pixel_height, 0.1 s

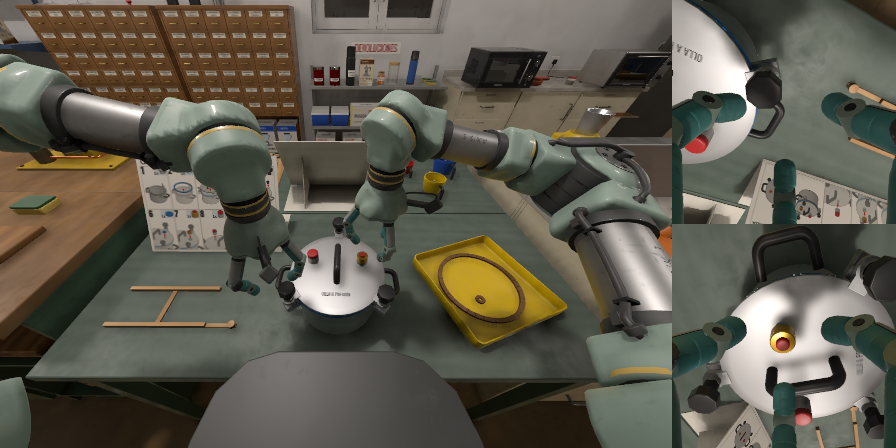R 82 353 327, -1 100 0, -70 -1 -71, 59, tips 0 -38 147, 33 19 147, -32 19 146. L -119 343 241, 0 100 1, -57 1 -82, 60, tips 0 38 146, 32 -19 146, -34 -19 146. Base. Head 0 42. Camera 565, 0 68 74, 100 0 0

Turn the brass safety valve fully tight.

R402242233500475500501t500500500i500500500m500500500 L239264243500445500501t500500500i500500500m500500500 B500500500 E500500
